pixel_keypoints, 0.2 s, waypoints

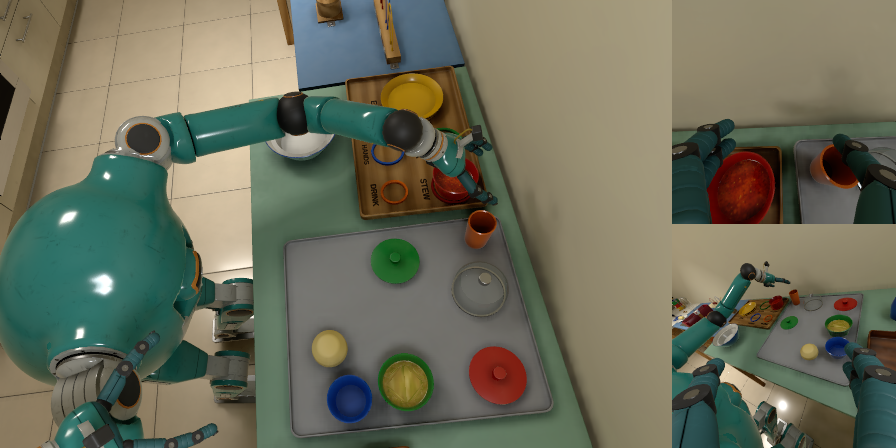R -220 225 629, 66 -34 66, 56 82 -14, 126, tips 0 -75 146, 12 74 147, -12 74 147. L 309 -105 936, 81 27 52, 0 89 -46, 107, tips 0 63 145, 12 -62 147, -12 -62 147. Base. Camera 1761, -10 -46 -88

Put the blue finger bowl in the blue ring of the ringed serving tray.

R251826500313673500367810500 L608391500653464499643383502t500500500i500499500m500500500 B505491505
